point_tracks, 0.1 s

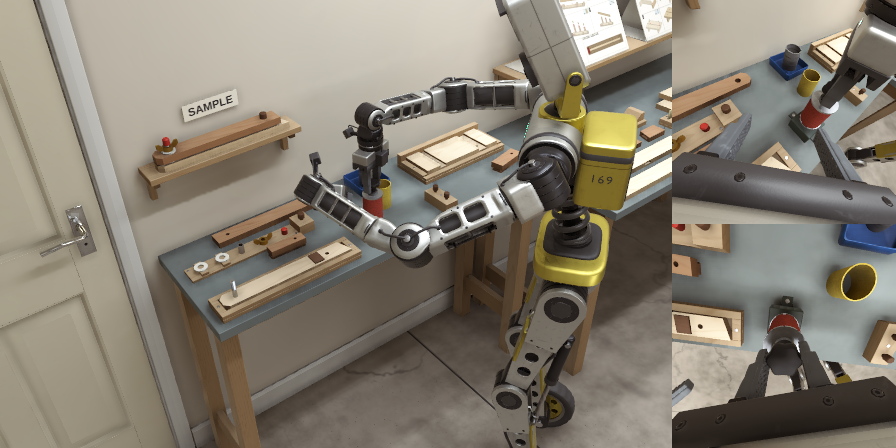R 99 -107 1893, 6 81 58, 57 -51 65, 37. L -9 -75 1816, 25 2 97, 96 11 -25, 80. Base. Camera 2030, -6 -81 -59
0: (369.6, 145.7, 1.823)
1: (365.3, 188.9, 1.874)
2: (376.4, 179.1, 1.912)
10: (319.3, 191.6, 1.700)
11: (350.0, 196.5, 1.803)
12: (313.6, 192.9, 1.828)
base: (0.000, 0.000, 0.000)

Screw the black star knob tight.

0: (370.1, 145.9, 1.822)
1: (364.0, 186.6, 1.885)
2: (378.9, 181.4, 1.901)
10: (319.5, 191.4, 1.699)
11: (350.3, 196.4, 1.803)
12: (313.8, 192.7, 1.828)
